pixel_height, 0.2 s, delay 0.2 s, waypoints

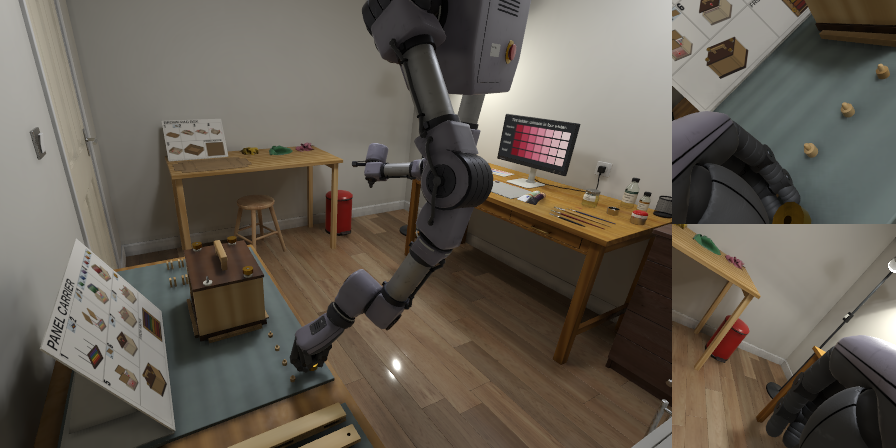R 156 438 1478, 5 95 32, 7 -32 94, 12, tips 15 34 124, 22 60 125, 5 61 126, -11 40 66, -27 38 60. L -40 632 661, 0 100 0, 98 0 22, 19, tips 15 -29 124, 22 -64 125, 5 -63 125, -11 -40 61, -27 -38 56. Base. Camera 669, 1 39 92, 100 -2 0

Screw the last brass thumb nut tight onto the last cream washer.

R370182231499500500501t500500500i500500500m500499500r500500499l500500500 L288338085500479501485t502487496i499507498m500505498r500500497l500499497 B500500500
